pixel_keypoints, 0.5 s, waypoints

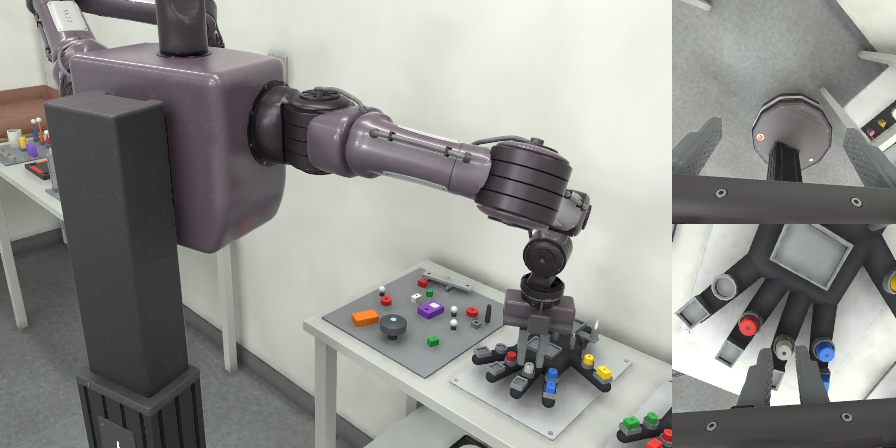R 339 234 1118, -1 91 41, 97 11 -21, 20. L -292 -198 1489, -1 91 41, 99 6 -11, 110. Base. Camera 747, 1 -91 -41

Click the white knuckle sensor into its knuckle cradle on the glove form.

R702609500686696499698698503 L370294500401373500347369501 B500500500
